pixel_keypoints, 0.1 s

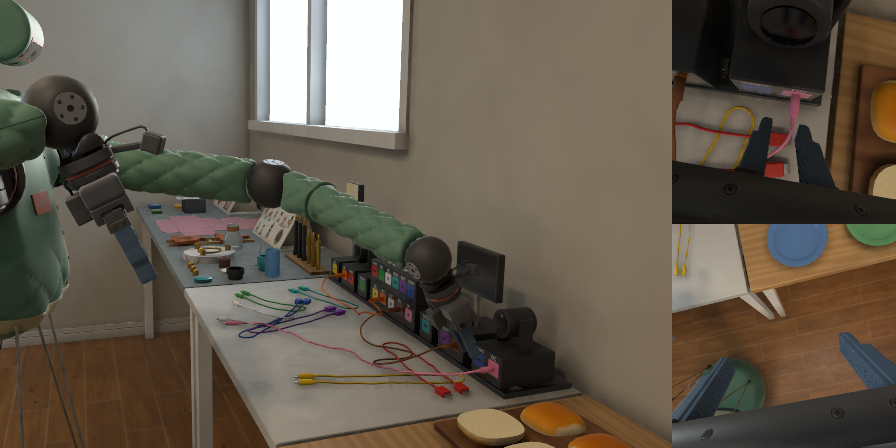R -252 48 857, 38 87 31, 36 16 -92, 110. L 263 246 1310, 42 86 28, 29 16 -94, 26. Base. Camera 549, 2 -99 -17

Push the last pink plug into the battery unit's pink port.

R261430502301538501311570501 L580592534606675522602663523 B500500500
